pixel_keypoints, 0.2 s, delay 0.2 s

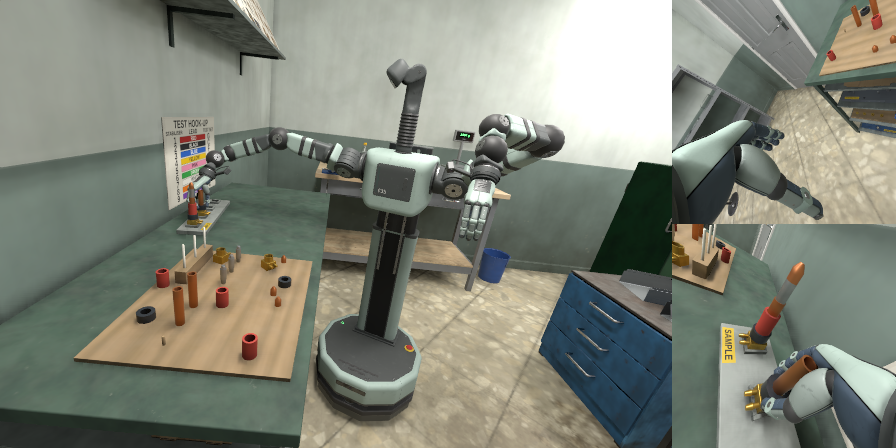R -530 -73 1180, 9 98 18, -63 20 -75, 29, tips 12 17 105, 20 58 105, 5 60 105, -8 34 54. L 305 10 708, -11 93 34, 41 -27 87, 81, tips 13 10 103, 18 -89 104, 3 -89 105, -11 -90 102. Base. Camera 455, 11 -93 -34

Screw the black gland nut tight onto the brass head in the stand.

R365425510370471490360471512t503515496i499494498m500492498r500500497 L641430500628496500627514500 B500500500
